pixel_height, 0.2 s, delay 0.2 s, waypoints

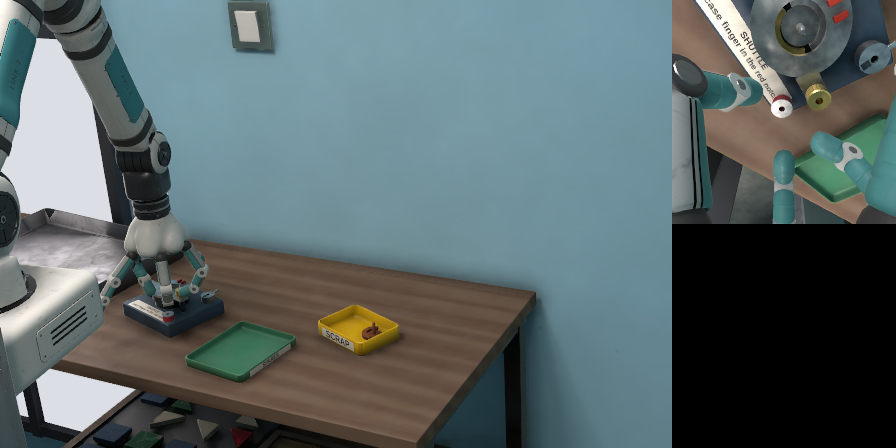R -346 782 1634, 1 100 0, 76 -1 -65, 49, tips 0 -39 141, 112 -37 129, 18 24 134, -17 23 133, -112 -36 129. Camera 852, -3 38 92, 100 8 0

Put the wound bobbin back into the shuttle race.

R165299065501501501479t500517492i499500501m495493499r504494499l500500500
